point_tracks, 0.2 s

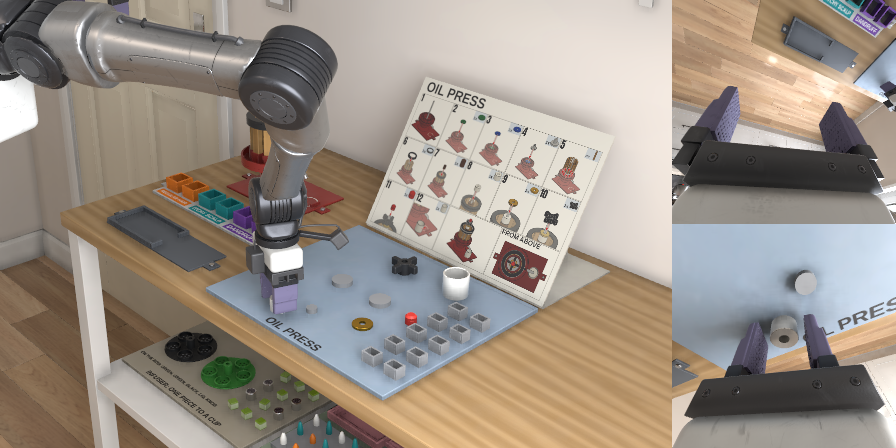R -92 117 1603, 0 90 44, 39 40 -83, 44. L -423 -361 1771, -1 90 44, 83 25 -50, 94. Base. Camera 837, 1 -90 -44
0: (275.8, 228.7, 1.550)
1: (271.2, 286.5, 1.630)
2: (284.8, 305.1, 1.576)
10: (89.9, -49.2, 1.718)
11: (119.8, 24.5, 1.742)
12: (74.2, 14.9, 1.799)
base: (0.000, 0.000, 0.000)

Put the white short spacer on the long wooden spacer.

0: (275.3, 230.5, 1.551)
1: (271.2, 288.2, 1.631)
2: (284.8, 306.7, 1.577)
